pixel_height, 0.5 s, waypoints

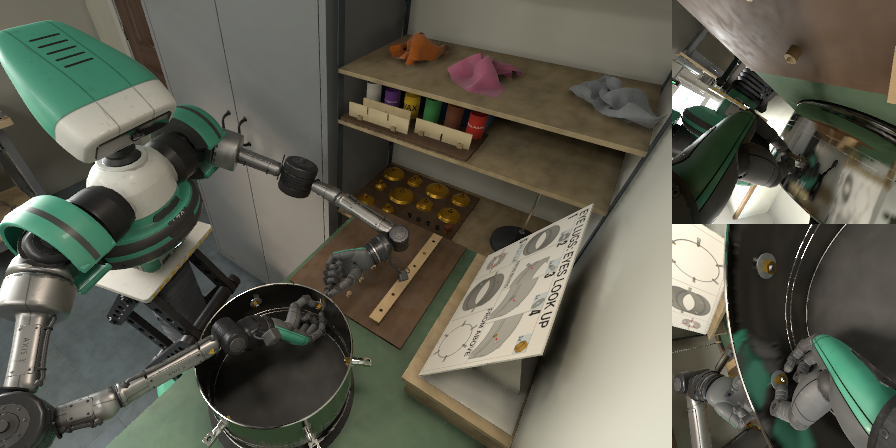R -39 722 500, 54 1 84, 50 80 -33, 9, tips 17 30 106, 17 65 108, 6 43 74, -10 40 66, -21 39 59. L -17 718 534, -55 0 -83, 72 -51 -48, 0, tips 15 -38 124, 17 -52 125, 6 -45 63, -10 -43 56, -22 -42 51. Base. Camera 833, 0 68 73, 100 0 0

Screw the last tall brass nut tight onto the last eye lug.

R318305111500500500495t500500500i501490500m500500500r500500500l500500499 L328291116498500498500t502487495i502511496m500500500r500500500l500500500 B500500500
